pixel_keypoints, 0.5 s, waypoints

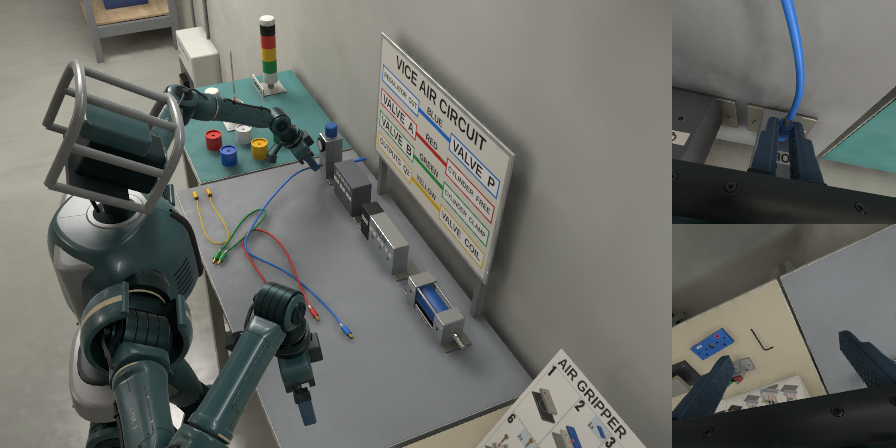R -57 273 1151, 12 73 67, -22 -64 74, 110. L -67 -177 2062, 46 52 72, -40 -60 69, 12. Base. Camera 1269, 1 -76 -65

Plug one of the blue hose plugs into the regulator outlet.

R453676500 L465372503483405501486411505 B500500500
